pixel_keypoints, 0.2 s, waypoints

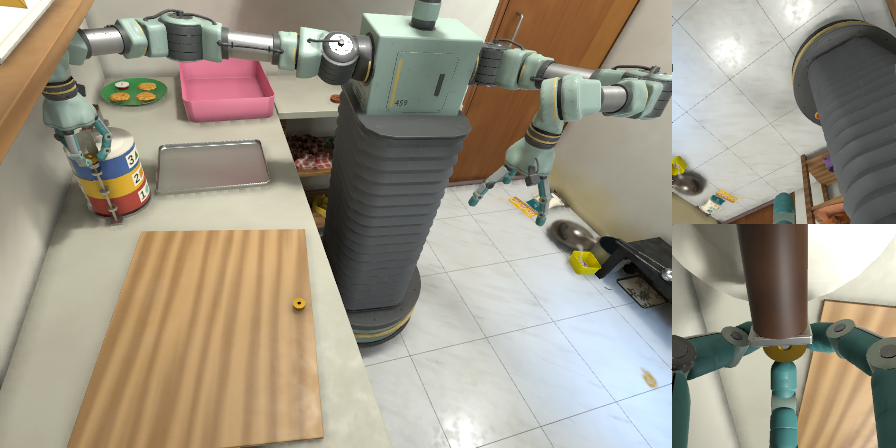R -552 -147 830, -10 72 69, 95 27 -14, 23, tips 0 -22 146, 19 12 146, -13 7 143. L 384 -55 834, -10 72 69, -98 5 -20, 142, tips 0 82 147, 71 -41 147, -71 -41 147. Base. Camera 732, 10 -72 -69

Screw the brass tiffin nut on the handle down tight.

R229325499249396503253404494t500507497i490492495m504498498 L693394500 B500500500
